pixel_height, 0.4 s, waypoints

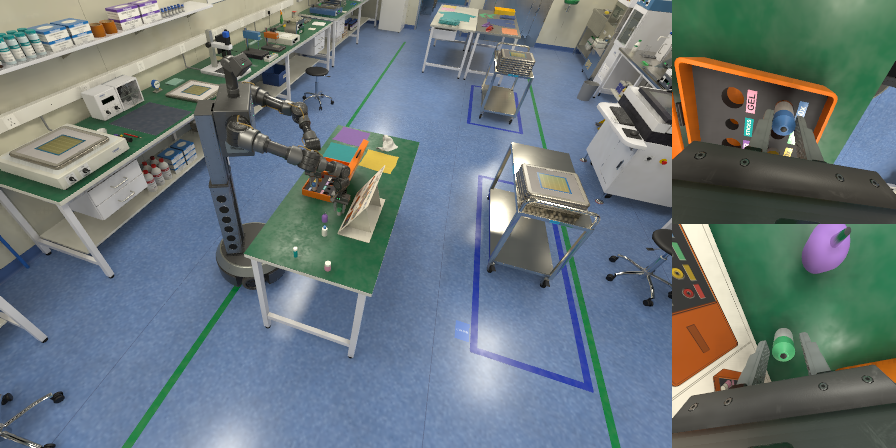R 90 1339 1514, 0 100 0, -94 0 34, 43. L -74 1298 1710, 1 100 0, -94 0 33, 29. Base. Camera 1377, 4 69 72, 100 -5 0

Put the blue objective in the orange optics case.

R338209038 L313184070500500500496
